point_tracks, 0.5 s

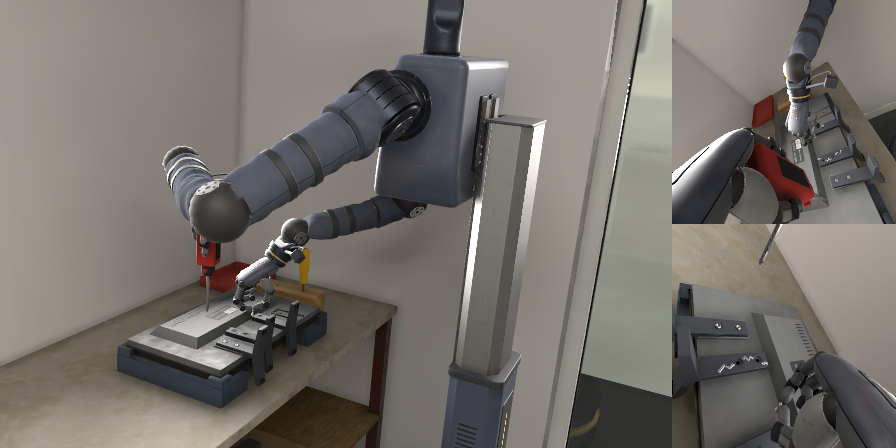R -206 215 1731, -7 96 27, -95 2 -30, 0, tips 17 36 106, 19 55 108, 6 44 67, -10 42 60, -22 41 54. L -267 48 1502, -6 96 28, -22 26 -94, 36, tips 15 -22 124, 20 -73 125, 5 -73 125, -12 -69 122, -28 -69 109. Base. Camera 794, 7 -96 -27
0: (252.6, 264.5, 1.698)
1: (254.9, 310.6, 1.734)
2: (246.8, 311.1, 1.728)
3: (0.017, 0.036, 0.106)
4: (0.019, 0.055, 0.108)
5: (0.006, 0.044, 0.067)
6: (-0.010, 0.042, 0.060)
7: (-0.022, 0.041, 0.054)
10: (209.8, 190.7, 1.469)
11: (203.9, 249.5, 1.476)
12: (214.3, 241.7, 1.529)
13: (0.015, -0.022, 0.124)
14: (0.020, -0.073, 0.125)
15: (0.005, -0.073, 0.125)
16: (-0.012, -0.069, 0.122)
17: (-0.028, -0.069, 0.109)
base: (0.000, 0.000, 0.000)

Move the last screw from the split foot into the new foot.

0: (260.6, 263.5, 1.730)
1: (262.7, 308.9, 1.765)
2: (254.8, 309.3, 1.759)
3: (0.018, 0.038, 0.105)
4: (0.019, 0.053, 0.107)
5: (0.006, 0.045, 0.067)
6: (-0.010, 0.041, 0.060)
7: (-0.021, 0.041, 0.054)
10: (209.8, 190.3, 1.468)
11: (205.3, 248.1, 1.482)
12: (212.8, 242.5, 1.521)
13: (0.016, -0.051, 0.115)
14: (0.020, -0.055, 0.121)
15: (0.005, -0.064, 0.123)
16: (-0.011, -0.063, 0.120)
base: (0.000, 0.000, 0.001)
